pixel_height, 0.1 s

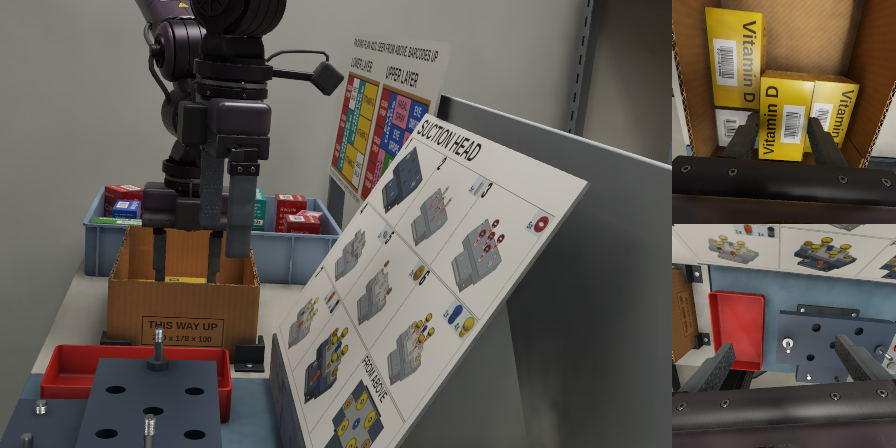R -88 189 798, 0 100 0, 33 0 -94, 110. L -159 325 1057, 0 100 1, 99 0 15, 52. Base. Camera 409, 2 22 98, 100 -9 0

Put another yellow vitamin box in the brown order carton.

R222226220 L184293070500500500494 B500500500
